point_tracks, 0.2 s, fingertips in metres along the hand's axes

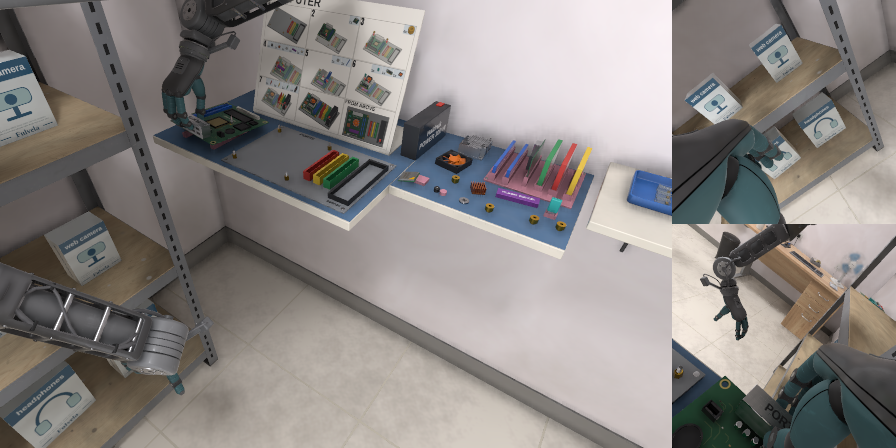R -330 -237 944, 0 77 64, -50 55 -67, 17, tips 18 29 124, 21 62 125, 3 60 125, -12 57 121. L -343 289 795, 0 77 63, 81 37 -45, 96, tips 15 12 123, 21 -106 124, 4 -106 125, -13 -107 122. Camera 1364, 0 -77 -64
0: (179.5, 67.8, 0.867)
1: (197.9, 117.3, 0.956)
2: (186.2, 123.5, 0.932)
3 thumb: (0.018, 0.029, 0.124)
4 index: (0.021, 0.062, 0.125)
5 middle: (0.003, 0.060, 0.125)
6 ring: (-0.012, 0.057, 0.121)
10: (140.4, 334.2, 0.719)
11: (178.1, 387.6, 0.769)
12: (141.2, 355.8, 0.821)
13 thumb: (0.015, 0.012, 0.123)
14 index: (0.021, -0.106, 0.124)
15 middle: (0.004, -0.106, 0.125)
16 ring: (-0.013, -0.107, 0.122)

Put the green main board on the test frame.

0: (178.8, 65.1, 0.863)
1: (195.1, 116.0, 0.948)
2: (188.0, 119.8, 0.933)
3 thumb: (0.023, 0.080, 0.093)
4 index: (0.019, 0.030, 0.109)
5 middle: (0.005, 0.044, 0.116)
6 ring: (-0.012, 0.050, 0.118)
10: (140.3, 334.3, 0.719)
11: (178.0, 387.6, 0.769)
12: (141.1, 355.8, 0.821)
